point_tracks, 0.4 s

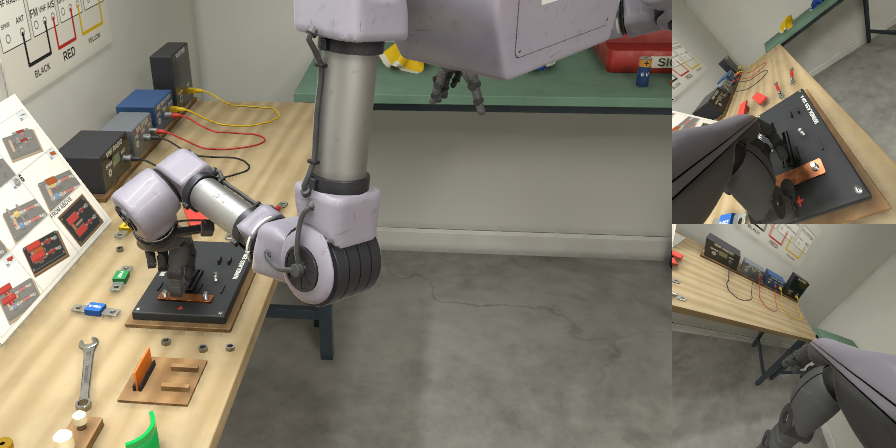R 258 -255 1658, 3 89 46, -71 -30 64, 96, tips 15 -12 123, 26 105 124, 5 106 125, -16 106 122, -40 102 103. L -245 102 1261, 4 90 43, 5 43 -90, 14, tips 15 -25 109, 23 -65 110, 5 -43 69, -12 -42 60, -27 -38 55. Base. Camera 704, -3 -89 -46
0: (459.5, 46.1, 1.603)
1: (479.7, 108.3, 1.621)
2: (435.2, 96.9, 1.695)
3: (0.015, -0.012, 0.123)
4: (0.026, 0.105, 0.124)
5: (0.005, 0.106, 0.125)
6: (-0.016, 0.106, 0.122)
7: (-0.040, 0.102, 0.103)
10: (172.5, 218.8, 1.210)
11: (180.9, 291.7, 1.246)
12: (183.6, 281.1, 1.277)
13: (0.015, -0.025, 0.109)
14: (0.023, -0.065, 0.110)
15: (0.005, -0.043, 0.069)
16: (-0.012, -0.042, 0.060)
17: (-0.027, -0.038, 0.055)
base: (0.000, 0.000, 0.000)

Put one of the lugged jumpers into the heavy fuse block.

0: (459.6, 46.0, 1.603)
1: (479.7, 108.2, 1.621)
2: (435.3, 96.8, 1.695)
10: (172.1, 216.8, 1.207)
11: (180.8, 289.2, 1.246)
12: (183.3, 279.4, 1.273)
13: (0.015, -0.028, 0.109)
14: (0.023, -0.064, 0.109)
15: (0.005, -0.044, 0.074)
16: (-0.012, -0.041, 0.065)
17: (-0.027, -0.037, 0.058)
